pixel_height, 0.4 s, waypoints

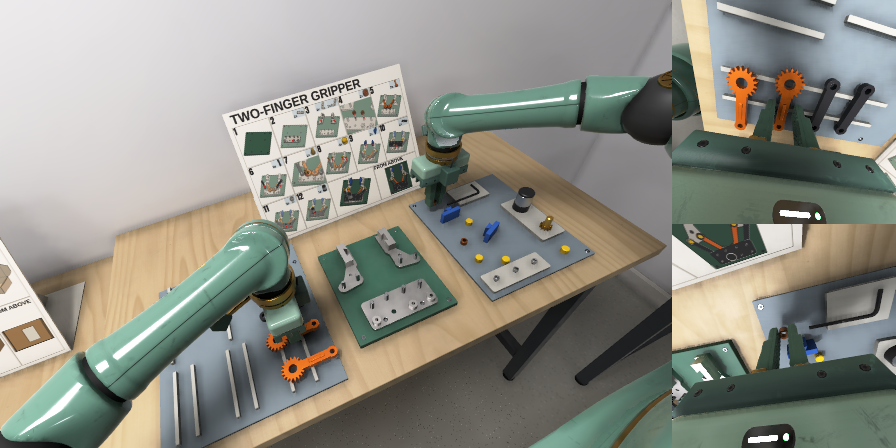R 175 518 556, -1 100 1, 92 0 38, 13. L -130 517 257, 0 100 1, -38 -1 93, 24. Base. Camera 556, -7 72 69, 99 10 0

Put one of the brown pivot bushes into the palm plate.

R412234055500500500487 L290327038 B500500500
